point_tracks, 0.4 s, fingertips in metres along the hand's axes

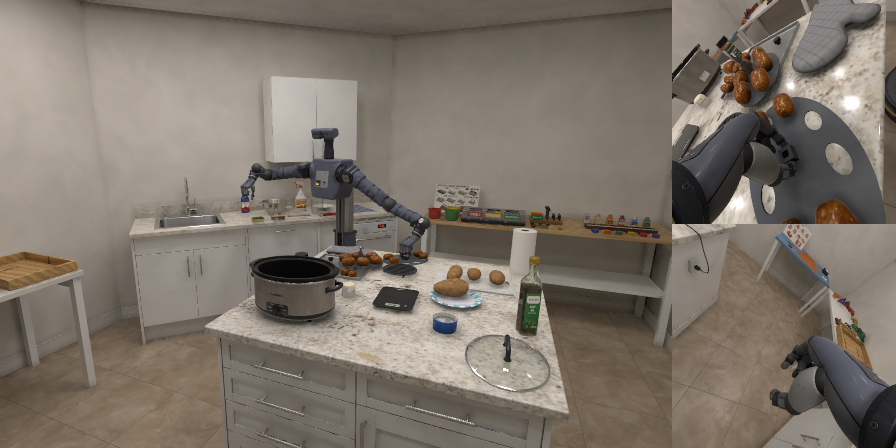R -586 -172 2661, 0 97 23, -50 20 -84, 22, tips 15 21 124, 15 73 126, 7 43 74, -10 40 66, -21 39 59. L 404 191 2282, 0 97 22, 94 -8 33, 11, tips 15 -27 125, 15 -64 127, 6 -44 74, -10 -40 66, -21 -40 59. Base. Camera 715, 0 -97 -22
0: (247.6, 180.0, 2.633)
1: (250.6, 197.2, 2.678)
2: (246.4, 198.1, 2.643)
3 thumb: (0.015, 0.021, 0.124)
4 index: (0.015, 0.073, 0.126)
5 middle: (0.007, 0.043, 0.074)
6 ring: (-0.010, 0.040, 0.066)
7 little: (-0.021, 0.039, 0.059)
10: (405.3, 235.9, 2.255)
11: (406.9, 255.6, 2.287)
12: (402.1, 256.2, 2.277)
13 thumb: (0.015, -0.027, 0.125)
14 index: (0.015, -0.064, 0.127)
15 middle: (0.006, -0.044, 0.074)
16 ring: (-0.010, -0.040, 0.066)
17 little: (-0.021, -0.040, 0.059)
base: (0.000, 0.000, 0.000)

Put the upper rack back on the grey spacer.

0: (247.7, 180.0, 2.633)
1: (250.6, 197.2, 2.679)
2: (246.4, 198.1, 2.643)
5 middle: (0.007, 0.043, 0.075)
7 little: (-0.022, 0.039, 0.059)
10: (405.4, 236.0, 2.256)
11: (406.1, 255.8, 2.286)
12: (403.1, 256.1, 2.279)
13 thumb: (0.018, -0.062, 0.111)
14 index: (0.022, -0.027, 0.109)
15 middle: (0.006, -0.044, 0.071)
16 ring: (-0.010, -0.040, 0.063)
17 little: (-0.021, -0.040, 0.056)
base: (0.000, 0.000, 0.001)
